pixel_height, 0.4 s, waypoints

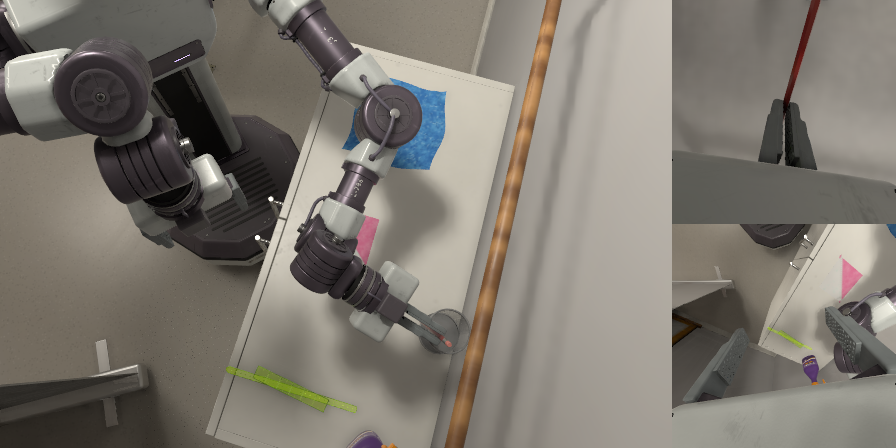R -184 690 184, 0 100 0, 88 0 47, 104. L 167 806 26, 83 30 -48, 54 -19 82, 6. Camera 1045, 0 97 25, 100 0 0

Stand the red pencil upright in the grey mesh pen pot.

R203219356500500500500 L469336231478482488494
